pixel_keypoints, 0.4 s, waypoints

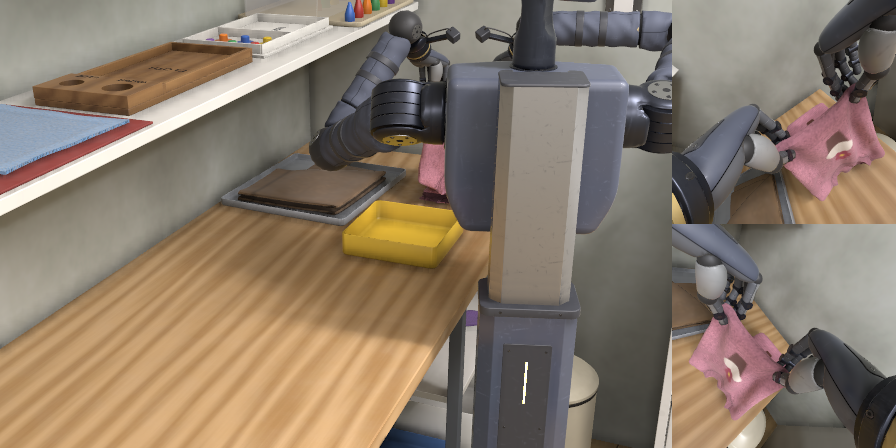R 369 -285 2049, -10 89 45, -9 -46 88, 2, tips 17 36 125, 20 55 127, 4 52 126, -13 47 122, -28 49 110. L 246 -292 2087, 17 90 39, -48 42 -77, 4, tips 16 -34 125, 22 -53 126, 4 -52 126, -13 -47 122, -28 -49 110. Base. Camera 798, -2 -92 -39

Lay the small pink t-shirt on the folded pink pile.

R670240513661317513660315510t500522491i500486495m500492496r500500500l500501500 L598241511604316514607312511t502478491i498514494m501508496r500501500l500499500 B500500500
